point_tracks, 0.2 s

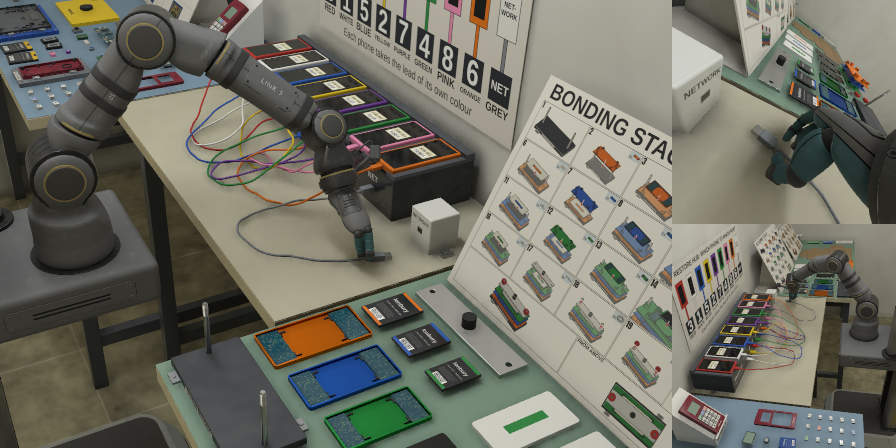R 49 48 1398, 17 77 61, 22 57 -79, 11, tips 14 22 91, 15 56 92, 5 36 62. Base. Camera 802, 2 -84 -54
0: (352.7, 195.0, 1.325)
1: (362.0, 246.3, 1.410)
2: (366.7, 257.5, 1.386)
3: (0.014, 0.022, 0.091)
4: (0.015, 0.056, 0.092)
5: (0.005, 0.036, 0.062)
base: (0.000, 0.000, 0.000)

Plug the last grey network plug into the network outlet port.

0: (352.9, 200.5, 1.327)
1: (363.2, 253.1, 1.408)
2: (366.2, 261.3, 1.390)
3: (0.015, 0.030, 0.088)
4: (0.016, 0.048, 0.089)
5: (0.005, 0.036, 0.060)
